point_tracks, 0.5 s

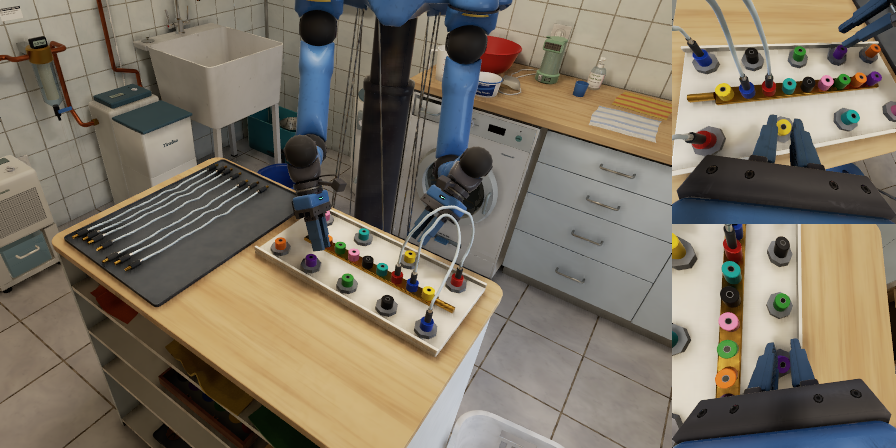R -36 48 1158, 20 97 13, -41 20 -89, 20. L 203 30 1192, -60 80 10, -57 -51 64, 21. Base. Camera 820, 5 -80 -60
0: (309.3, 193.8, 1.142)
1: (323.6, 241.2, 1.176)
2: (316.1, 245.3, 1.140)
10: (448.5, 195.9, 1.180)
11: (412.4, 231.0, 1.205)
12: (424.0, 239.8, 1.178)
base: (0.000, 0.000, 0.000)

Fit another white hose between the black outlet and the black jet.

0: (262.6, 193.2, 1.144)
1: (262.5, 241.5, 1.185)
2: (261.1, 245.1, 1.145)
10: (408.1, 190.8, 1.202)
11: (369.2, 217.3, 1.255)
12: (378.9, 232.0, 1.206)
